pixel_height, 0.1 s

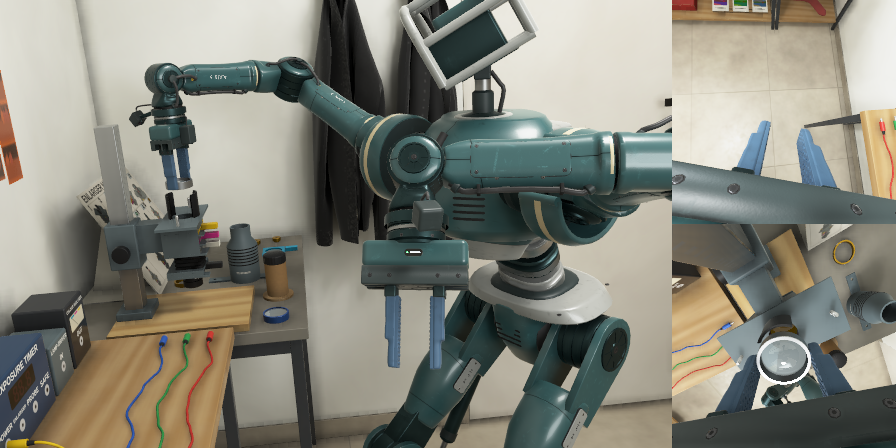R -347 257 1325, 1 100 0, 19 0 98, 54. L 58 324 614, -11 87 -48, -98 0 21, 32. Base. Camera 562, -2 27 96, 100 7 0

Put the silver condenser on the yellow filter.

R179184295500500500491 L414356238500500500500 B500500500
